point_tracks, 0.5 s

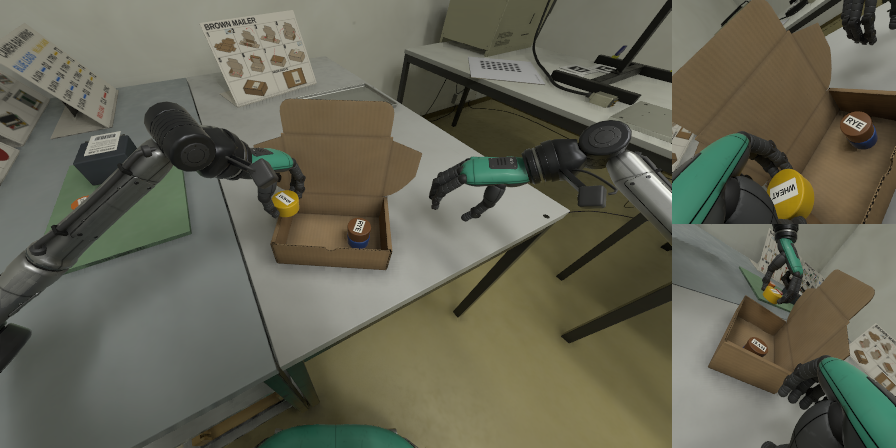R 234 -30 500, -24 58 78, -91 -41 2, 50, tips 15 14 124, 21 79 125, 4 80 125, -13 80 122, -27 82 109. L -98 -45 482, 5 61 79, -54 68 -49, 45, tips 15 -16 124, 24 -75 126, 6 -75 125, -10 -43 56, -22 -42 51. Base. Head 0 34. Camera 1187, 0 -66 -75
0: (495.1, 162.2, 0.407)
1: (467.1, 215.1, 0.500)
2: (435.0, 201.1, 0.501)
3: (0.015, 0.014, 0.124)
4: (0.021, 0.079, 0.125)
5: (0.004, 0.080, 0.125)
6: (-0.013, 0.080, 0.122)
7: (-0.027, 0.082, 0.109)
10: (268.5, 147.3, 0.387)
11: (273.6, 210.9, 0.466)
12: (294.9, 189.7, 0.498)
13: (0.015, -0.016, 0.124)
14: (0.024, -0.075, 0.126)
15: (0.006, -0.075, 0.125)
16: (-0.010, -0.043, 0.056)
17: (-0.022, -0.042, 0.051)
base: (0.000, 0.000, 0.000)
head: (-0.002, 0.601)

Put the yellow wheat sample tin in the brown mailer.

0: (495.2, 162.2, 0.407)
1: (467.1, 215.2, 0.500)
2: (435.0, 201.1, 0.501)
3: (0.015, 0.015, 0.124)
6: (-0.013, 0.080, 0.121)
10: (326.9, 165.2, 0.421)
11: (324.6, 218.9, 0.504)
12: (337.6, 203.3, 0.528)
13: (0.016, -0.031, 0.122)
14: (0.023, -0.068, 0.124)
15: (0.006, -0.068, 0.123)
17: (-0.021, -0.042, 0.051)
